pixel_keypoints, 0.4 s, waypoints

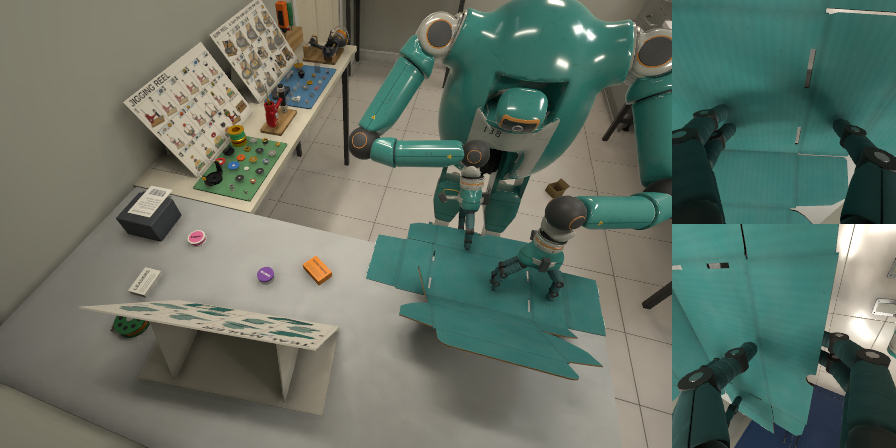R 365 39 975, 5 93 37, 25 -37 89, 59, tips 0 -39 145, 12 38 146, -12 38 146. L 460 161 858, -4 78 62, 96 21 -21, 112, tips 0 64 145, 12 -66 146, -12 -63 147. Base. Camera 1580, -4 -64 -77

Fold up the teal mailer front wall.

R637447433634523434631502446t500500500i500501500m500500500 L702546512710608511657589510t500499500i500506502m500500500 B500500500
